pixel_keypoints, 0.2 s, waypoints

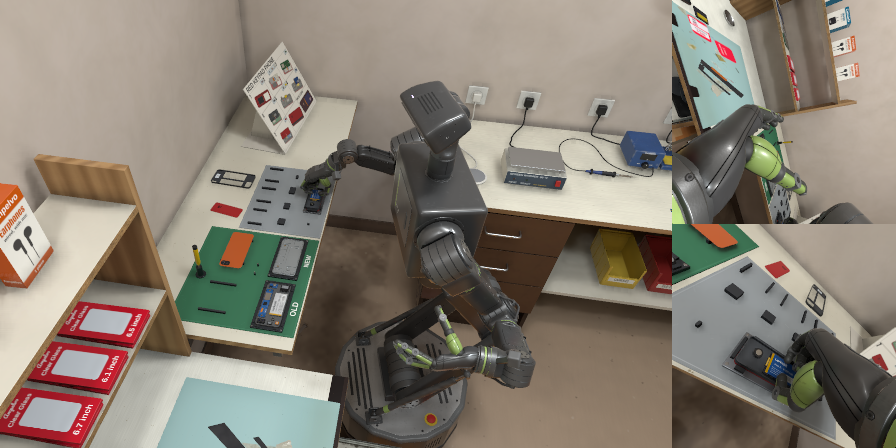R -72 -104 1786, -2 72 70, -99 -13 10, 9, tips 17 30 106, 18 64 107, 7 44 73, -10 40 65, -22 39 57. L 183 229 1096, -63 -71 31, 78 -60 18, 96, tips 15 12 123, 21 -106 124, 4 -106 125, -13 -107 122, -28 -104 102. Base. Camera 1193, 2 -71 -70

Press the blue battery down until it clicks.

R479415499484455499473453499t500497501i500503501m500500502r500500501l500500502 L620718500t500500500i500500500m500500500 B500500500
